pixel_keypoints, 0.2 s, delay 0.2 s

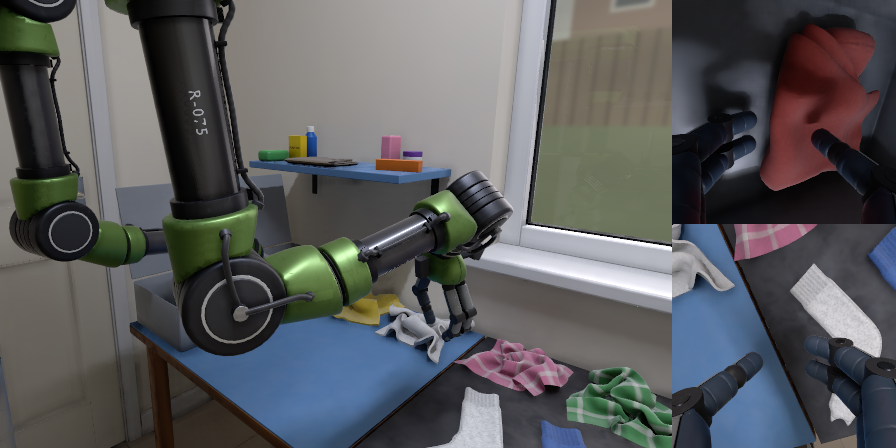R 177 167 707, 10 93 34, 49 25 -83, 35, tips 0 -27 145, 12 26 146, -12 25 146. L -200 172 1167, 30 79 53, 63 -58 52, 46, tips 0 32 145, 12 -31 146, -12 -31 146. Base. Camera 467, 1 -98 -22

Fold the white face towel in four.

R602550500593636497614656503t500500500i500501500m500500500 L404523480429568476407590468t500500500i500500500m500500500 B500500500
